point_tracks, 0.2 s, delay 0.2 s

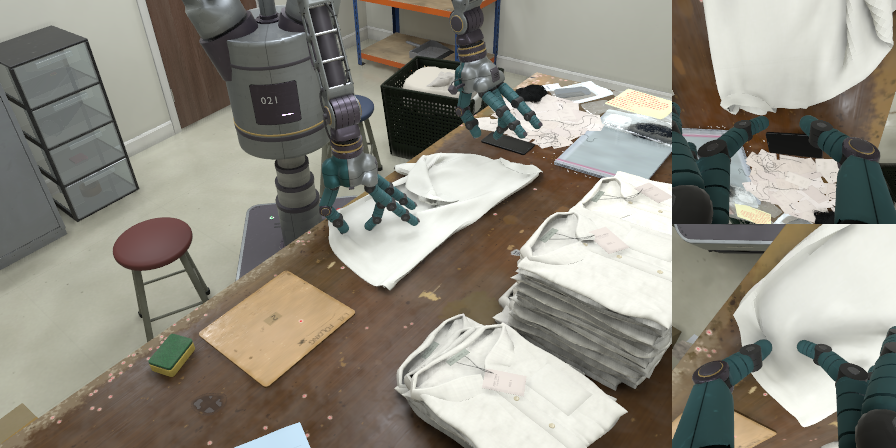R 56 -1 1769, 11 81 58, 99 -11 -4, 43, tips 0 -36 232, 37 164 207, 0 35 235, -37 161 210. L 473 -293 1967, 27 87 41, -60 -18 78, 53, tips 0 42 232, 37 -164 207, 0 -39 235, -37 -164 207. Camera 1851, -10 -80 -60
0: (350.7, 186.9, 1.699)
1: (343.9, 223.8, 1.770)
2: (365.9, 221.3, 1.767)
3: (0.000, -0.036, 0.232)
4: (0.037, 0.164, 0.207)
5: (0.000, 0.035, 0.235)
6: (-0.037, 0.161, 0.210)
10: (478.9, 93.1, 1.918)
11: (476.4, 128.9, 1.996)
12: (494.8, 130.4, 1.939)
13: (0.000, 0.042, 0.232)
14: (0.037, -0.164, 0.207)
15: (0.000, -0.039, 0.235)
16: (-0.037, -0.164, 0.207)

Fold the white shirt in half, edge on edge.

0: (352.0, 187.3, 1.700)
1: (347.9, 223.8, 1.771)
2: (364.2, 222.0, 1.769)
3: (0.000, -0.028, 0.232)
5: (0.000, 0.027, 0.235)
6: (-0.037, 0.165, 0.206)
10: (478.9, 93.2, 1.918)
11: (476.5, 129.0, 1.996)
12: (494.8, 130.5, 1.939)
13: (0.000, 0.043, 0.232)
14: (0.037, -0.163, 0.206)
16: (-0.037, -0.165, 0.206)
